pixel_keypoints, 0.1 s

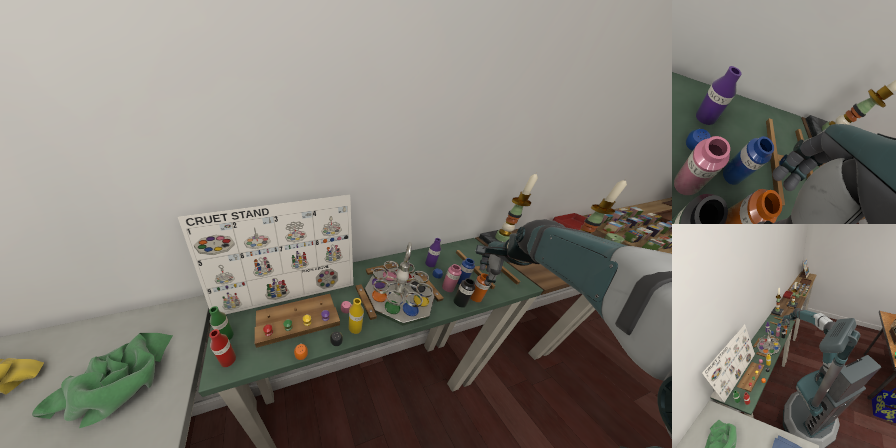R 427 140 632, 0 83 55, 42 -50 76, 43, tips 15 18 124, 24 75 125, 6 75 125. Base. Camera 571, 0 -83 -55

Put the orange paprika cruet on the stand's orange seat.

R664531518648593512646568520t500500500i500500500m500500500 B500500500
